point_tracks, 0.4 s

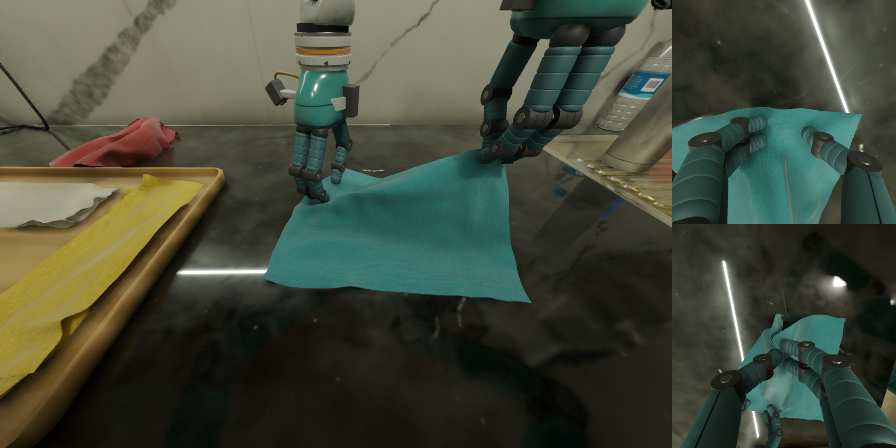R 169 -81 232, 0 75 67, 1 67 -75, 0, tips 0 -10 147, 12 6 147, -12 6 148. L -14 -62 343, 0 75 66, 50 -57 66, 37, tips 0 28 145, 12 -26 146, -12 -26 147. Base. Head 0 42. Camera 1052, 0 -74 -67
0: (583.6, -28.8, 0.152)
1: (493.1, 140.6, 0.239)
2: (503.7, 148.5, 0.224)
3: (0.000, -0.010, 0.147)
4: (0.012, 0.006, 0.147)
5: (-0.012, 0.006, 0.148)
10: (323.7, 93.6, 0.265)
11: (335.3, 174.5, 0.362)
12: (315.9, 191.1, 0.325)
13: (0.000, 0.028, 0.145)
14: (0.012, -0.026, 0.146)
15: (-0.012, -0.026, 0.147)
base: (0.000, 0.000, 0.000)
head: (-0.001, 0.734)

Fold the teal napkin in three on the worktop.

0: (583.7, -28.6, 0.152)
1: (493.2, 140.8, 0.239)
2: (503.8, 148.6, 0.225)
3: (0.000, 0.016, 0.133)
4: (0.012, -0.012, 0.138)
5: (-0.012, -0.014, 0.138)
10: (324.0, 98.8, 0.268)
11: (335.3, 177.5, 0.365)
12: (316.3, 194.1, 0.329)
13: (0.000, 0.027, 0.146)
14: (0.012, -0.026, 0.147)
